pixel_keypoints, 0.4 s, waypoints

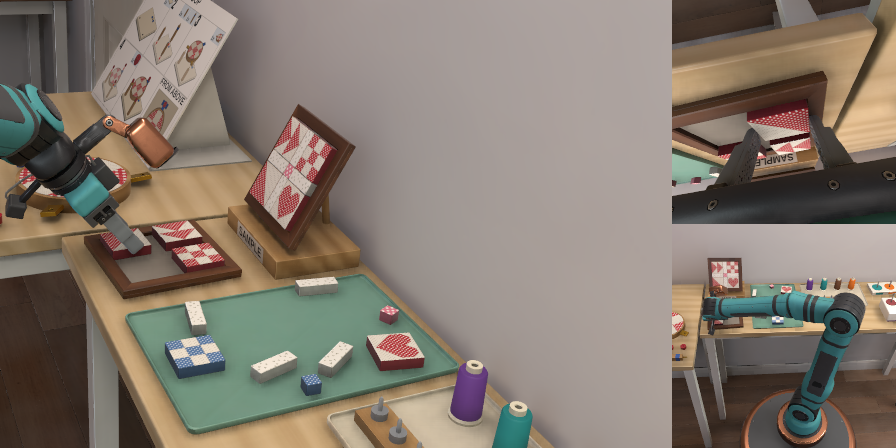R -300 14 1315, 44 63 64, -51 -42 76, 56. Camera 635, 9 -90 -43

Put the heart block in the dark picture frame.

R238428500301532495279491504
